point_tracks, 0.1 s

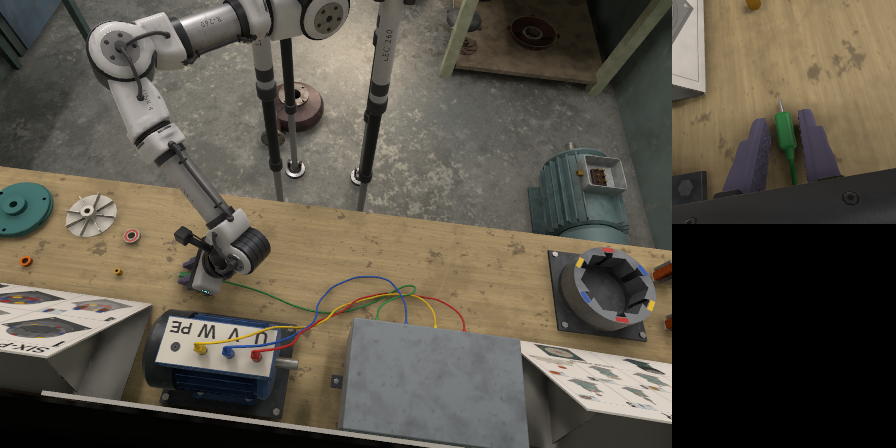R -314 104 871, -71 26 66, 11 -88 47, 25. Camera 854, 4 -46 -89
0: (215.5, 261.3, 0.792)
1: (183.0, 282.5, 0.861)
2: (189.0, 262.7, 0.882)

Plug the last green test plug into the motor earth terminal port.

0: (217.0, 262.0, 0.798)
1: (184.6, 283.4, 0.866)
2: (190.3, 263.7, 0.887)
